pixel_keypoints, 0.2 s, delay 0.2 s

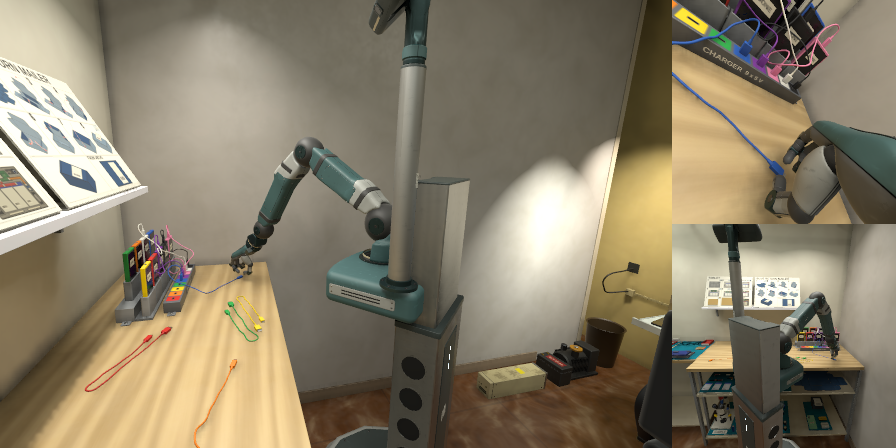R -381 205 1336, 0 95 30, -90 -13 42, 10, tips 18 29 106, 18 65 108, 6 43 74. Base. Camera 501, 3 -98 -20

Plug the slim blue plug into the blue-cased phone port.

R400540507405581510402579506t500501500i500497500m500500500 B500500500
